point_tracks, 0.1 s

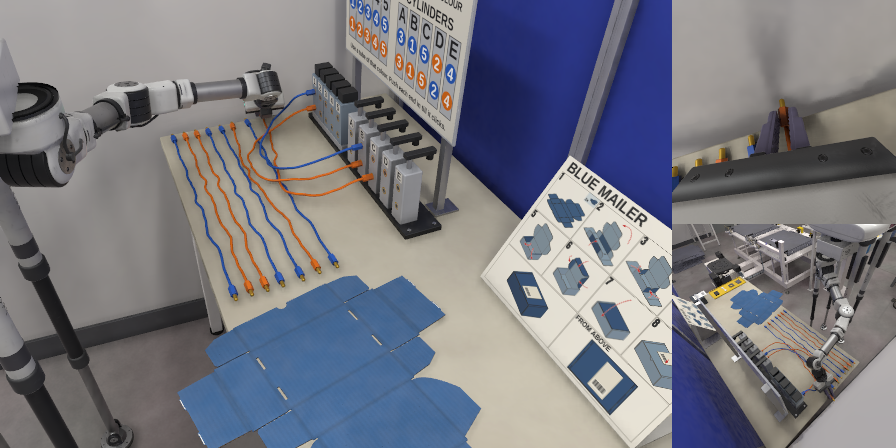R -224 -337 1725, -20 12 97, 96 -18 22, 14. Base. Camera 847, 0 -78 -63
0: (263.5, 97.5, 1.608)
1: (254.7, 111.4, 1.721)
2: (266.1, 109.9, 1.728)
base: (0.000, 0.000, 0.000)

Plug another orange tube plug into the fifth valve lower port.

0: (261.6, 87.1, 1.587)
1: (256.4, 101.3, 1.703)
2: (263.2, 100.6, 1.707)
